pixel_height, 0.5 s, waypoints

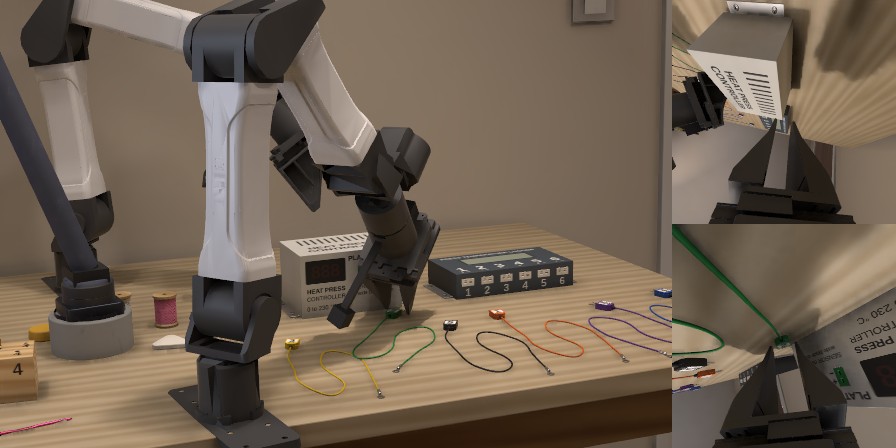R 66 397 1415, 21 70 68, -90 -14 42, 28. L -45 281 1538, 60 80 -2, -12 11 99, 19. Camera 413, -1 20 98, 100 4 0

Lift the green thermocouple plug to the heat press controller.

R396303015500500500500 L313202133507512499500
